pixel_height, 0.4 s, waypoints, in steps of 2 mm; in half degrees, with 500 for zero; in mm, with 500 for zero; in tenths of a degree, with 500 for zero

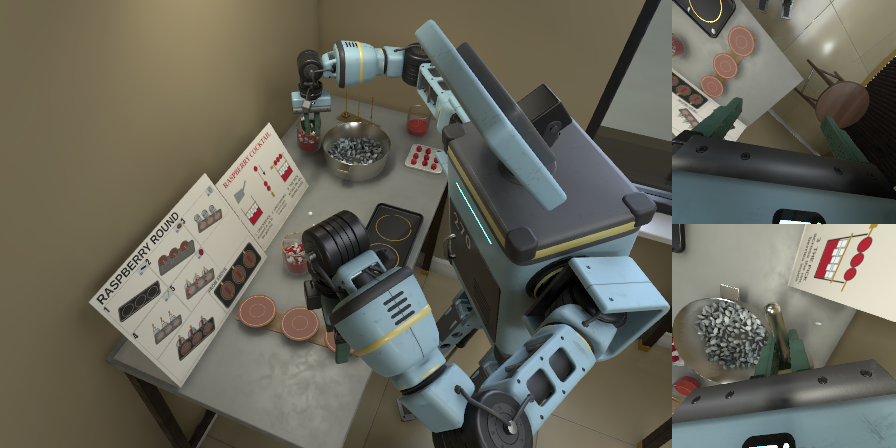R -63 935 1252, 1 100 -6, -99 0 -13, 15. L 5 722 440, 0 100 0, 21 0 -98, 110. Base. Camera 1970, 1 74 68, 100 -1 0

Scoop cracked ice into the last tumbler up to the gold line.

R324138512517519500485 L333323624500500502500 B499500500
